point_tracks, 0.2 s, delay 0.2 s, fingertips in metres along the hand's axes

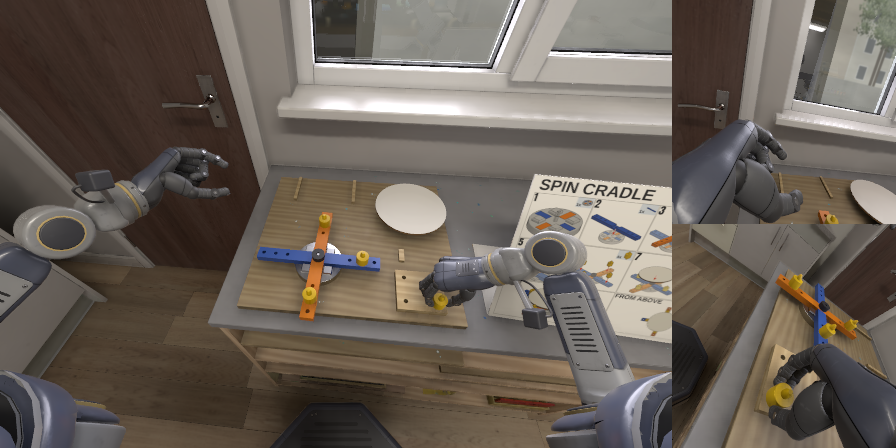R 229 168 583, 0 65 76, -96 -20 17, 22, tips 15 29 124, 25 65 125, 7 65 125, -10 41 58, -21 40 53. L -217 -88 502, 77 7 63, 18 93 -32, 27, tips 15 -18 124, 15 -76 126, 6 -44 74, -10 -40 66, -22 -40 59. Base. Head 0 50. Camera 605, 0 -65 -76
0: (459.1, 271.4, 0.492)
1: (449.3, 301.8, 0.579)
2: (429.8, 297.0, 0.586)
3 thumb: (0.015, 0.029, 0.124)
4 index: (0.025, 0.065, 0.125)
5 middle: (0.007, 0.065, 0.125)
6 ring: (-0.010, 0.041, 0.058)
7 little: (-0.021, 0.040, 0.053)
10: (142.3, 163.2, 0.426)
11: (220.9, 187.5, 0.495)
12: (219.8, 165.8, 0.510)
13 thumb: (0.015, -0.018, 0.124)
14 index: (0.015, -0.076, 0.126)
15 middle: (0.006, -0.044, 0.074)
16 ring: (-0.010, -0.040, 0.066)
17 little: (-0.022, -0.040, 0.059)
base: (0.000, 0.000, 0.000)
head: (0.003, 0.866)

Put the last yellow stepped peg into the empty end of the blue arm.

0: (460.8, 263.7, 0.474)
1: (446.8, 295.4, 0.563)
2: (433.9, 292.3, 0.567)
3 thumb: (0.018, 0.054, 0.115)
4 index: (0.022, 0.051, 0.120)
5 middle: (0.006, 0.053, 0.119)
6 ring: (-0.010, 0.042, 0.057)
7 little: (-0.021, 0.041, 0.051)
10: (142.3, 163.2, 0.426)
11: (220.9, 187.5, 0.495)
12: (219.8, 165.7, 0.510)
14 index: (0.015, -0.077, 0.125)
17 little: (-0.021, -0.040, 0.059)
